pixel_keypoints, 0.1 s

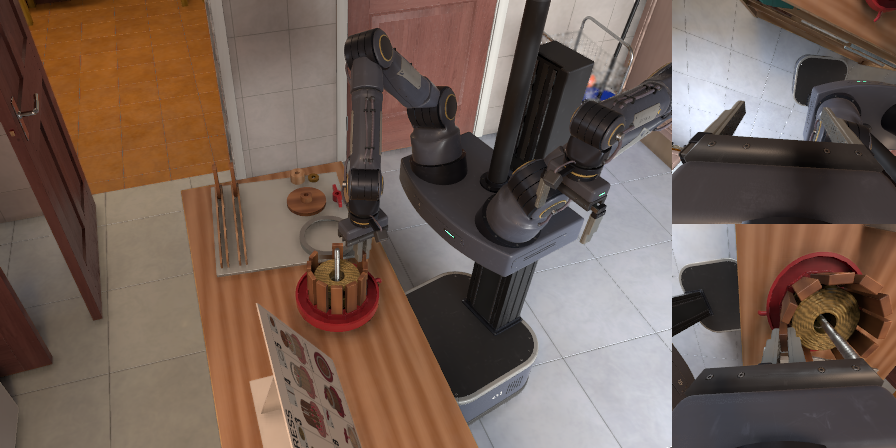R 63 75 1477, 0 72 70, -87 34 -35, 10. L 450 -11 1201, 0 72 70, -52 -60 61, 110. Base. Camera 1233, 0 -72 -69

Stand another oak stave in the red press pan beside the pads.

R526493503528544501522548504 B500500500
